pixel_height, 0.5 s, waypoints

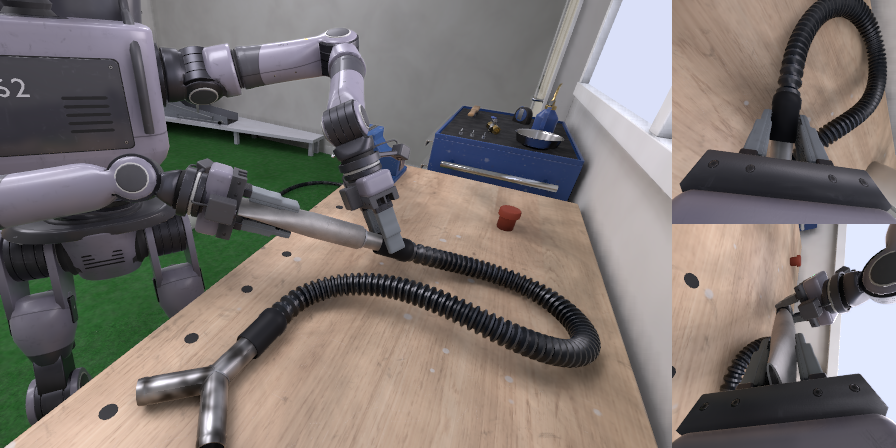R -55 263 475, 94 31 17, 28 -94 18, 32. L 116 315 510, 43 86 -26, 28 -40 -87, 35. Camera 389, 4 49 87, 100 -8 0

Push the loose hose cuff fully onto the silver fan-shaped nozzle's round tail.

R297221117500500500490 L374237085497504505465
